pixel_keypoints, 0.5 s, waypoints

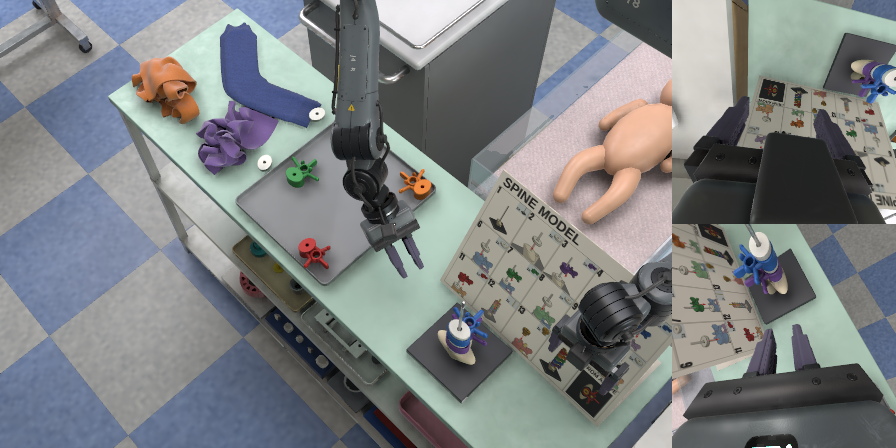R 141 80 1521, 42 80 43, -87 49 -5, 25. L 408 233 1311, 7 51 85, -68 -60 42, 94. Base. Camera 1504, -7 -52 -85

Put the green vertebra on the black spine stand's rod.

R513410562535478570517479578 L758665500 B500500500
